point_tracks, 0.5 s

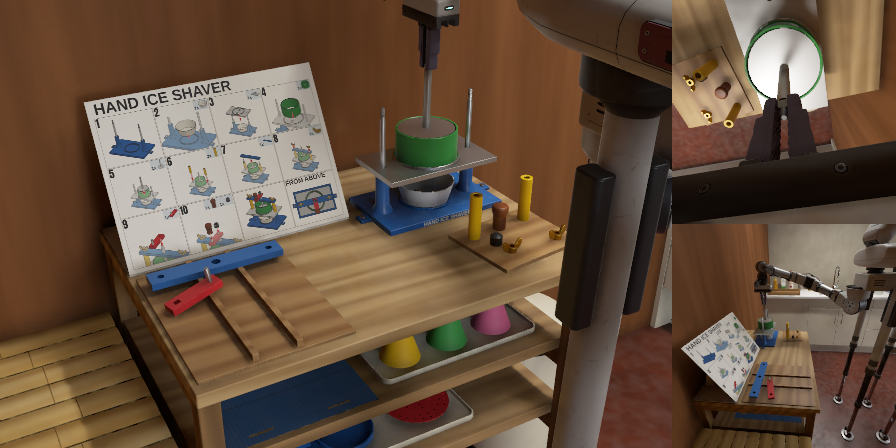R 165 -290 1494, 2 88 47, -46 -41 79, 9. Camera 740, -2 -88 -47
0: (429.9, -7.7, 1.438)
1: (431.9, 62.4, 1.483)
2: (423.2, 58.3, 1.505)

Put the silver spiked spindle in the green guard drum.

0: (429.8, 1.4, 1.445)
1: (430.5, 70.2, 1.493)
2: (424.4, 67.3, 1.509)
